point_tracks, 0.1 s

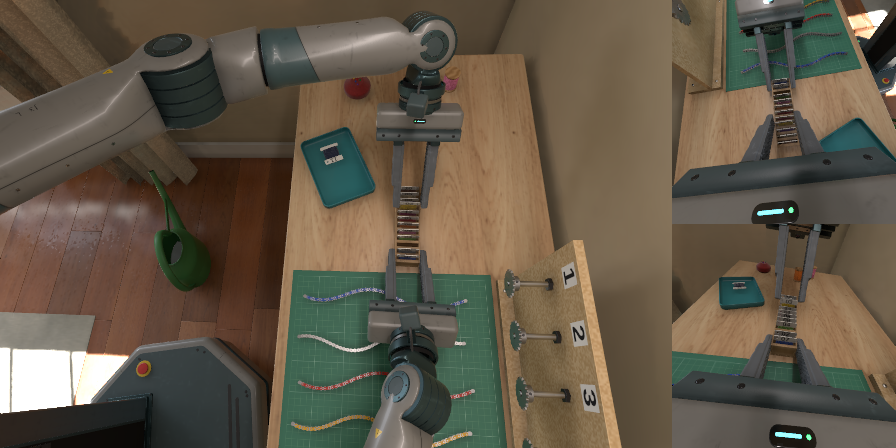R 128 62 704, 10 -63 77, 99 5 -9, 43. L 132 -44 697, 2 82 57, -100 -3 9, 37. Camera 710, -7 -35 -93
0: (409.3, 311.4, 0.612)
1: (388.5, 256.5, 0.707)
2: (423.9, 258.4, 0.701)
10: (415.7, 134.0, 0.629)
11: (393.2, 197.7, 0.700)
12: (425.5, 198.6, 0.695)

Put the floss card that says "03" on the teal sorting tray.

0: (409.2, 311.5, 0.612)
1: (391.2, 256.8, 0.707)
2: (421.1, 258.4, 0.702)
10: (417.5, 126.1, 0.610)
11: (396.1, 192.6, 0.680)
12: (425.5, 193.4, 0.675)
